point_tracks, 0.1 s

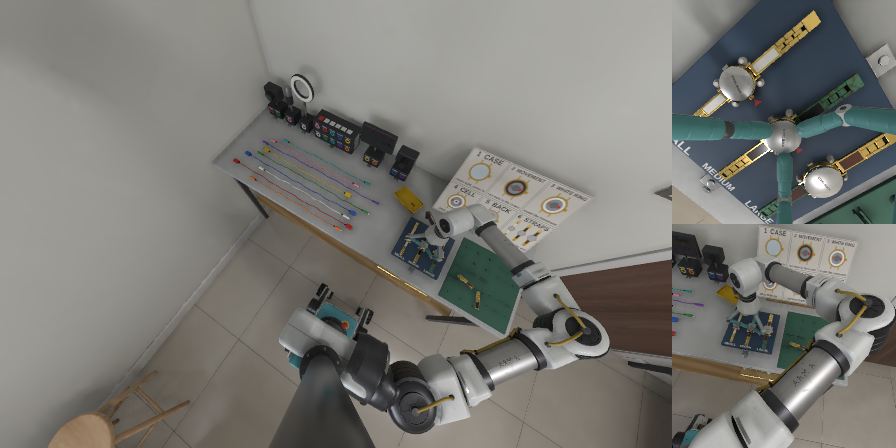R 375 98 976, 1 36 93, 98 17 -7, 27, tips 0 -19 166, 17 10 167, -18 11 167. Base. Camera 951, -1 -36 -93
0: (432.0, 237.3, 0.864)
1: (415.5, 244.6, 0.977)
2: (426.5, 246.5, 0.974)
3: (0.000, -0.019, 0.166)
4: (0.017, 0.010, 0.167)
5: (-0.018, 0.011, 0.167)
base: (0.000, 0.000, 0.000)

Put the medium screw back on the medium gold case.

0: (431.6, 237.5, 0.864)
1: (417.9, 243.0, 0.981)
2: (423.5, 248.5, 0.972)
3: (0.000, -0.005, 0.159)
4: (-0.001, -0.001, 0.156)
5: (-0.001, 0.001, 0.157)
